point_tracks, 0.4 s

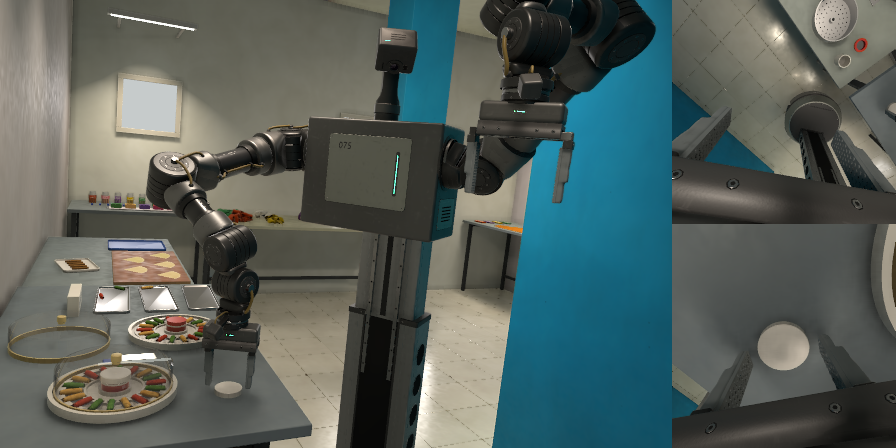R -224 326 1090, -9 99 13, -100 -9 -1, 73. L 251 -49 743, -9 99 13, -87 -14 47, 110. Base. Camera 509, 9 -99 -13
0: (231.6, 323.7, 1.074)
1: (249.8, 380.9, 1.091)
2: (205.7, 376.8, 1.090)
10: (523.1, 102.8, 0.727)
11: (466.3, 183.6, 0.774)
12: (560.4, 193.9, 0.712)
base: (0.000, 0.000, 0.000)

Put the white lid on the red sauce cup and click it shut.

0: (231.3, 329.6, 1.075)
1: (249.5, 386.7, 1.092)
2: (205.4, 382.6, 1.091)
10: (523.1, 103.0, 0.727)
11: (466.3, 183.7, 0.774)
12: (560.4, 194.0, 0.712)
